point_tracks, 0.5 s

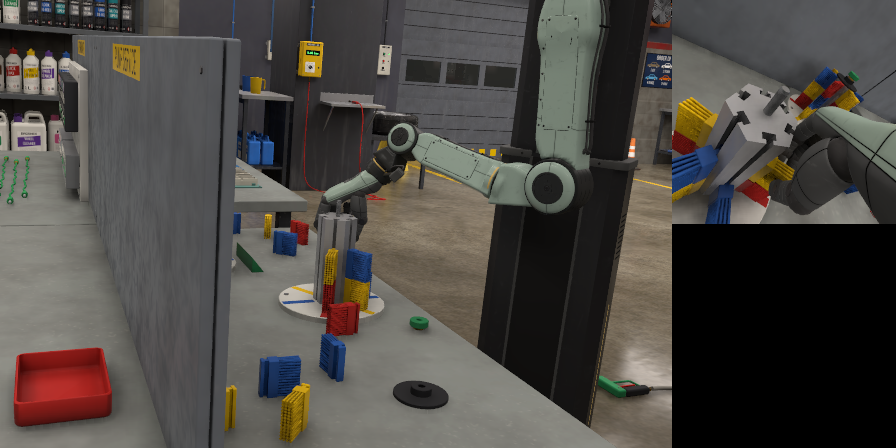R 8 39 1547, -8 97 24, -99 -11 12, 17, tips 20 38 148, 31 74 150, 8 74 150, -14 51 67. Base. Camera 510, 7 -97 -23
0: (343.4, 187.0, 1.519)
1: (347.2, 241.9, 1.545)
2: (330.2, 240.0, 1.549)
3: (0.020, 0.038, 0.148)
4: (0.031, 0.074, 0.150)
5: (0.008, 0.074, 0.150)
6: (-0.014, 0.051, 0.067)
base: (0.000, 0.000, 0.000)

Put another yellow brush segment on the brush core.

0: (345.1, 158.8, 1.509)
1: (352.1, 214.8, 1.536)
2: (328.2, 212.2, 1.540)
3: (0.020, 0.030, 0.148)
4: (0.031, 0.082, 0.150)
5: (0.008, 0.082, 0.150)
6: (-0.014, 0.049, 0.074)
